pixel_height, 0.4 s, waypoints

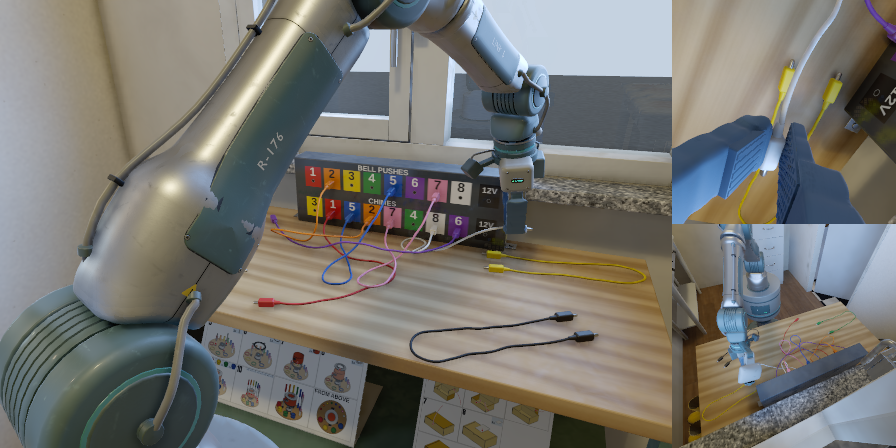R 307 353 779, 17 97 17, 21 -21 95, 11. Base. Camera 460, -1 40 91, 100 3 0

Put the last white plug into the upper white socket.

R488202138497437499489 B500500500
